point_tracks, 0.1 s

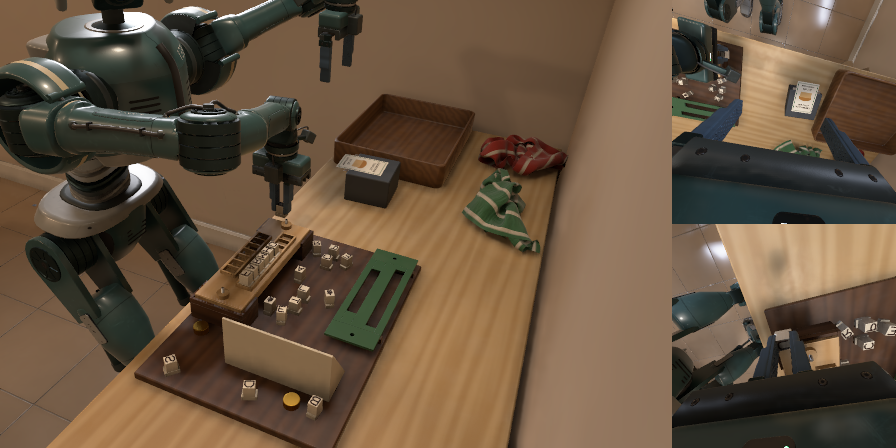R -116 -38 1181, -6 83 55, 92 26 -30, 17. L 1 -332 1184, -6 83 55, 38 -49 78, 110. Base. Camera 715, 6 -83 -55
0: (280.6, 153.9, 1.114)
1: (272.8, 202.7, 1.186)
2: (288.2, 207.1, 1.175)
10: (339.2, 7.9, 1.117)
11: (346.8, 58.9, 1.234)
12: (323.4, 75.7, 1.133)
base: (0.000, 0.000, 0.000)

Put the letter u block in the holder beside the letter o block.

0: (280.3, 142.6, 1.082)
1: (275.3, 194.6, 1.150)
2: (283.9, 197.1, 1.144)
10: (339.0, 7.9, 1.117)
11: (346.7, 58.8, 1.234)
12: (323.3, 75.7, 1.133)
